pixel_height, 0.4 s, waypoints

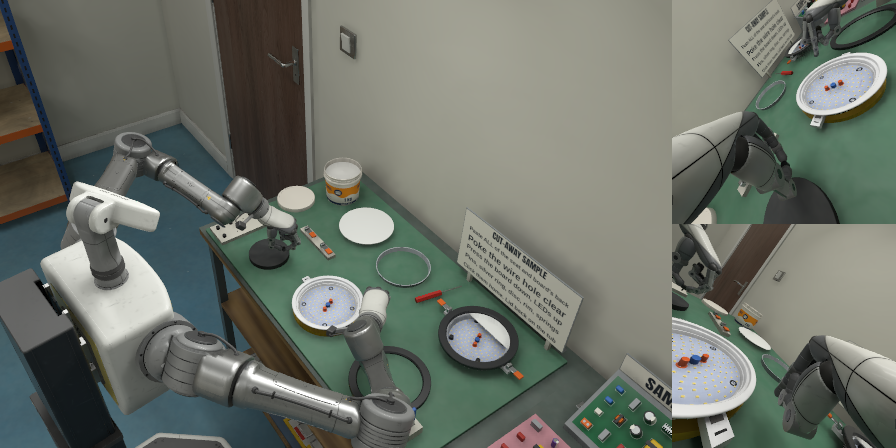R 104 1328 1161, 14 85 51, 23 -53 82, 0, tips 22 47 87, 19 49 134, 7 47 81, -11 44 71. L -152 1322 1385, -1 100 5, -100 -1 1, 0, tips 18 -39 122, 19 -64 123, 7 -48 71, -11 -45 63. Base. Camera 1402, 0 66 75, 100 0 0

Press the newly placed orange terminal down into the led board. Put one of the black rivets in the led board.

R373307073t501500500i500503501m500500500r500500500 L312262081505500503500t500495498i500505498m500500499r500499499 B500500500
